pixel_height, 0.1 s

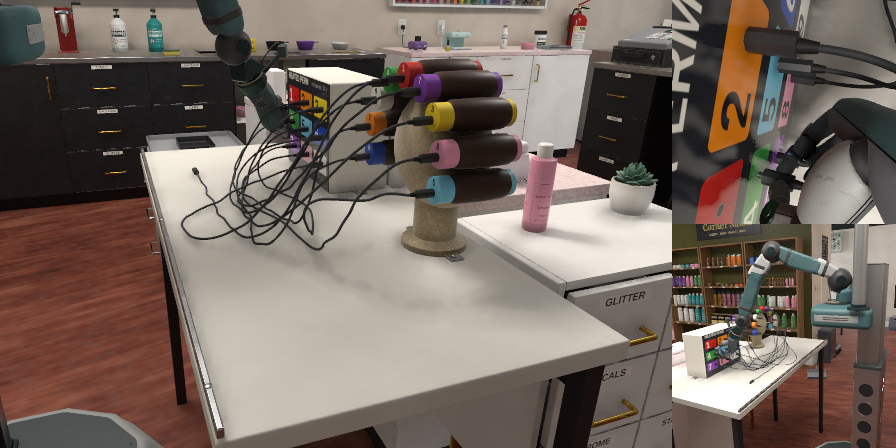R -108 262 1333, 34 44 83, 16 84 -51, 1, tips 17 34 107, 19 55 110, 7 45 63. Camera 370, 1 36 93, 100 -2 0

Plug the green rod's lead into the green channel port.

R290122110500500500499t504525483i506474478m500500500
